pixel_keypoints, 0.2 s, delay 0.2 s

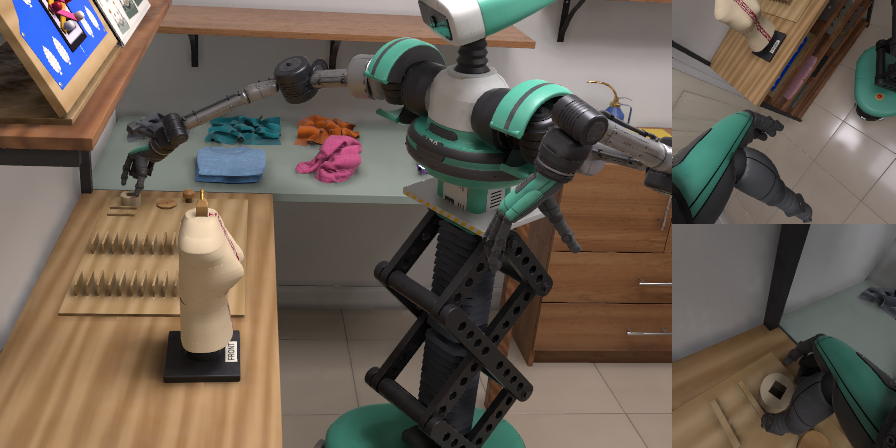R -543 -100 2214, -34 92 19, -57 -36 74, 48, tips 15 3 124, 15 90 126, 6 44 74, -10 40 66, -21 39 60. L 305 43 1283, 29 91 31, 92 -17 -35, 96, tips 15 12 123, 21 -106 124, 4 -106 125, -13 -107 122, -28 -104 102. Base. Camera 910, 6 -91 -41

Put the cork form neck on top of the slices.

R310393505301463505291450505t500500500i500500500m500500501r500499500l501500500 L679433500 B500500500
